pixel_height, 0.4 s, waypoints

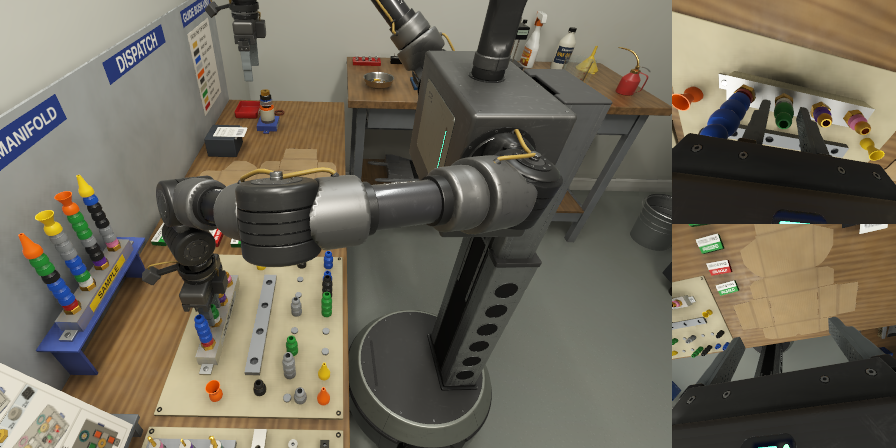R -215 331 1015, 0 100 0, -4 0 100, 110. L -248 657 480, 0 100 0, 1 0 100, 36. Base. Camera 726, 1 65 76, 100 -2 0

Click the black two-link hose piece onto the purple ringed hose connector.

R251067395 L213292115500500500500 B500500500
